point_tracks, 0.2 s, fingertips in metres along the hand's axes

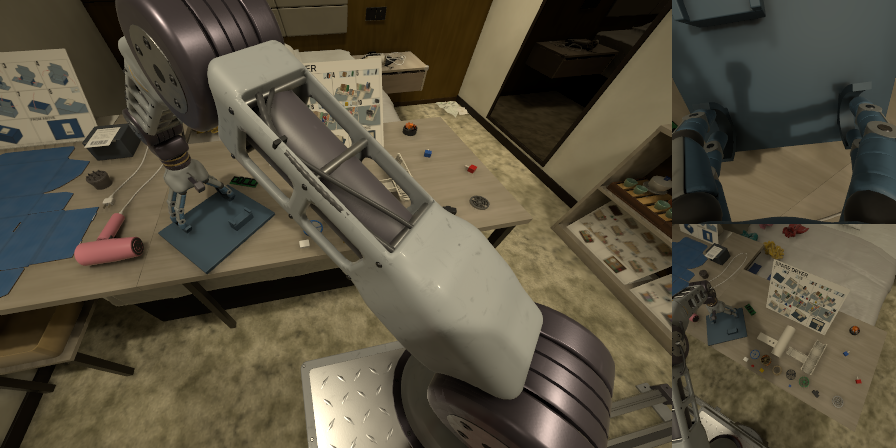R -373 -50 705, 0 63 78, -66 58 -47, 126, tips 13 -77 145, 18 74 147, -18 77 145, -18 -73 147. Base. Camera 559, 0 -63 -78
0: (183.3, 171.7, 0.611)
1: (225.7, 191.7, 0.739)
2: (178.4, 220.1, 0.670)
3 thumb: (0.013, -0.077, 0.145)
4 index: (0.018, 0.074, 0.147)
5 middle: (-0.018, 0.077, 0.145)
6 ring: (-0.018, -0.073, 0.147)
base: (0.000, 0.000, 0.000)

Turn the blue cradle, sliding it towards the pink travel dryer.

0: (189.8, 172.2, 0.616)
1: (232.7, 195.2, 0.735)
2: (183.7, 216.3, 0.684)
3 thumb: (0.020, -0.070, 0.148)
5 middle: (-0.018, 0.056, 0.152)
